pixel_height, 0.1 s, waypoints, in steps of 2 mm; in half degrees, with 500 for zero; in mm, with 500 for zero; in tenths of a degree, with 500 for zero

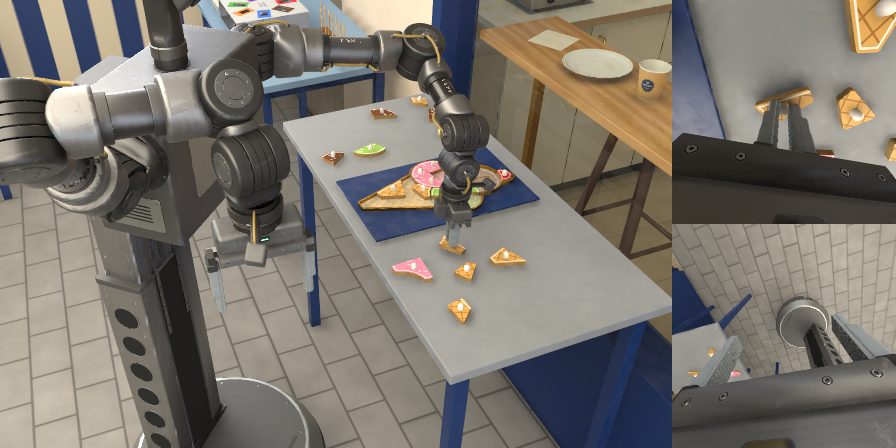R -113 660 720, 0 100 0, -95 0 -31, 110. L 245 1062 1326, 0 100 0, 15 0 -99, 13. Base. Camera 1945, -2 61 80, 100 3 0

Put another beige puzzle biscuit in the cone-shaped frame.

R264290642501499500500 L452226457500501500499 B500500501
